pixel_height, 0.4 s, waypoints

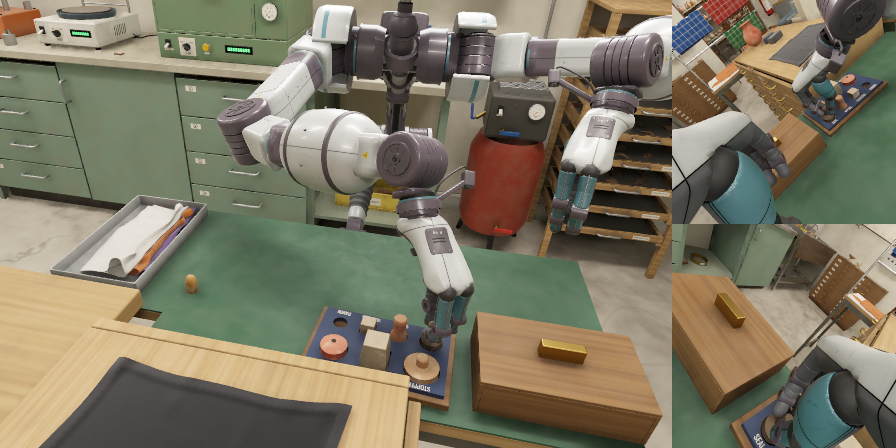R 169 513 543, 0 100 -1, 23 -1 -97, 5, tips 21 44 154, 30 70 154, 6 69 156. L 391 388 678, 1 100 0, 47 0 88, 49, tips 21 -23 153, 30 -93 155, 6 -93 155. Camera 576, 1 53 85, 100 -3 0

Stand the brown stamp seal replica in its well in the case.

R434324058500500500495t498507498i500496499m500496498 L564212188500500500501t500500500i500500500m500500500
